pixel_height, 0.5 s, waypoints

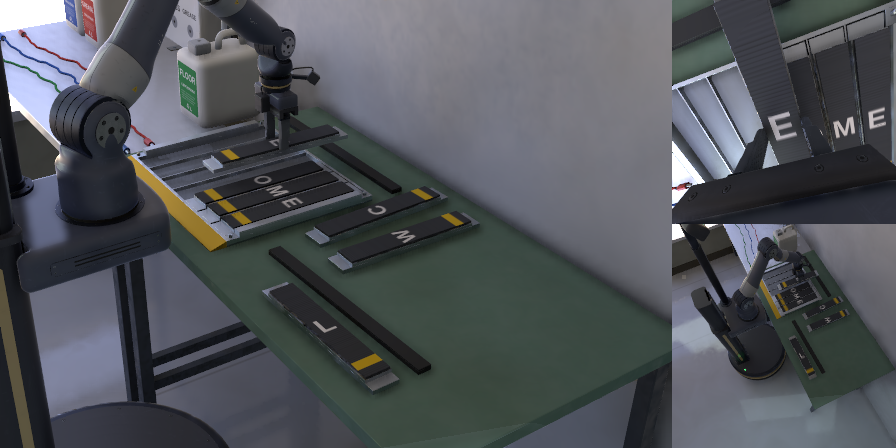R -116 935 1983, 1 100 0, 54 -1 -84, 49. Base. Camera 1026, 1 50 87, 100 -2 0

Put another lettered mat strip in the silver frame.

R239118090500497500490 B500500500
